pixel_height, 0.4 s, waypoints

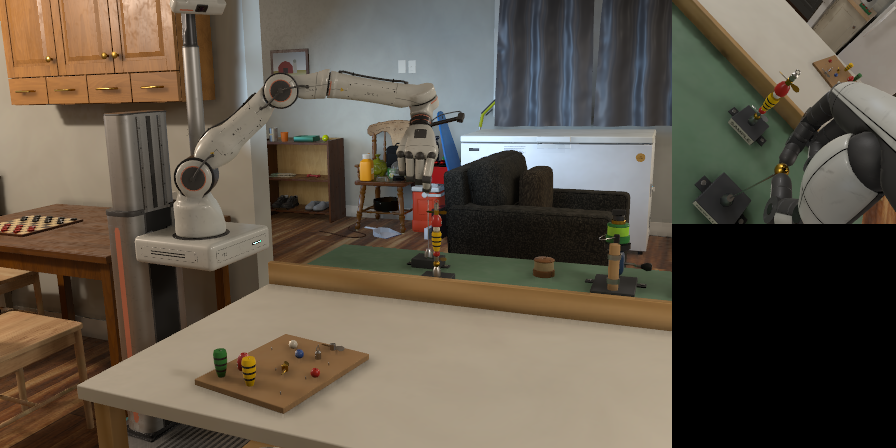R 243 323 1885, -1 100 0, -19 -1 -98, 2, tips 24 48 155, 26 82 157, 9 62 94, -14 59 84, -31 57 76. Base. Camera 535, -1 21 98, 100 3 0

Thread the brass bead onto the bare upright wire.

R425195203500500500498t500503499i500497499m500500501r500499500l501500501 B500500500
